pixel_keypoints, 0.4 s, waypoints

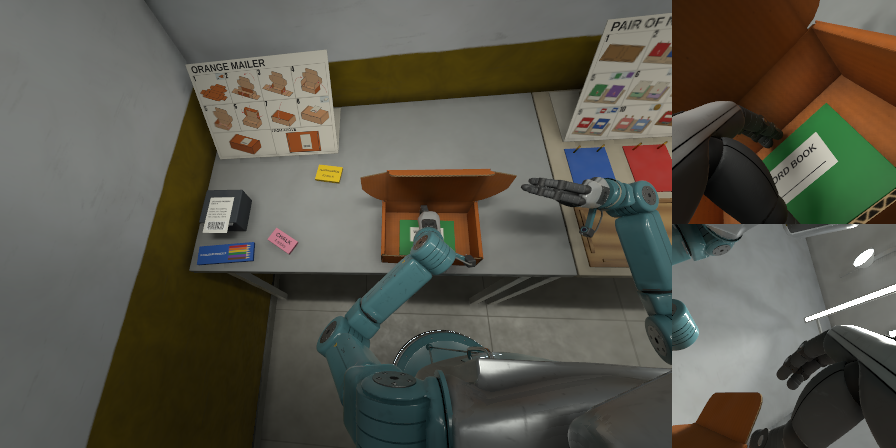R 398 -73 613, -90 -24 36, -39 9 -92, 56, tips 14 11 124, 21 82 125, 4 82 125. L 250 33 832, 15 36 92, -8 93 -35, 96, tips 15 19 119, 22 -109 123, 4 -110 124. Base. Camera 1648, -15 -38 -91

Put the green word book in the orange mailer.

R765463500690445504698444495t500500500i500500500m500500500 L595474412t500492505i500508503m500508502 B500501500
